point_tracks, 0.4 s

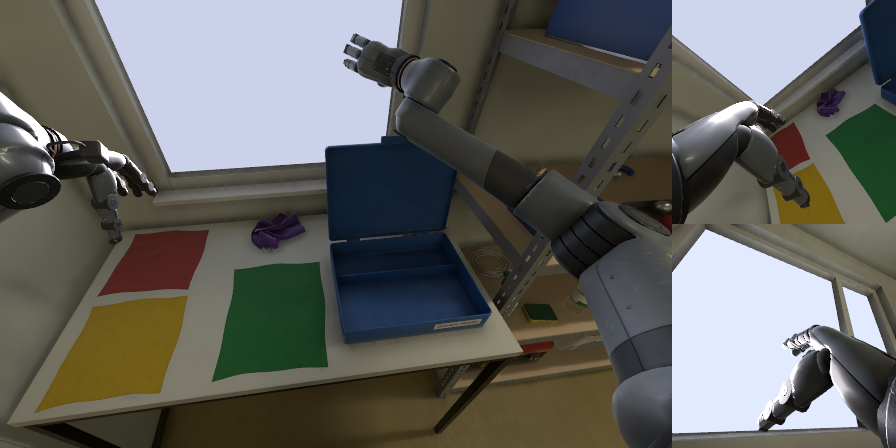R 84 -361 664, 9 -48 87, -92 -38 -12, 96, tips 17 -13 122, 29 106 123, 6 107 125, -18 107 121. L -339 -23 471, 0 74 67, 14 66 -74, 96, tips 17 13 122, 29 -106 123, 6 -107 125, -18 -107 121. Base. Head -8 42. Camera 1496, 0 -74 -67
0: (372.7, 67.7, 0.559)
1: (393.5, 78.5, 0.671)
2: (348.4, 56.1, 0.657)
3: (0.017, -0.013, 0.122)
4: (0.029, 0.106, 0.123)
5: (0.006, 0.107, 0.125)
6: (-0.018, 0.107, 0.121)
10: (86.5, 140.9, 0.391)
11: (113.7, 233.5, 0.428)
12: (141.5, 188.8, 0.514)
13: (0.017, 0.013, 0.122)
14: (0.029, -0.106, 0.123)
15: (0.006, -0.107, 0.125)
16: (-0.018, -0.107, 0.121)
base: (0.000, 0.000, 0.000)
head: (-0.140, 0.734)

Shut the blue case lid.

0: (392.3, 51.7, 0.563)
1: (404.8, 102.5, 0.674)
2: (374.9, 66.7, 0.689)
4: (0.029, 0.106, 0.124)
10: (86.5, 140.9, 0.391)
11: (113.8, 233.4, 0.428)
12: (141.5, 188.8, 0.514)
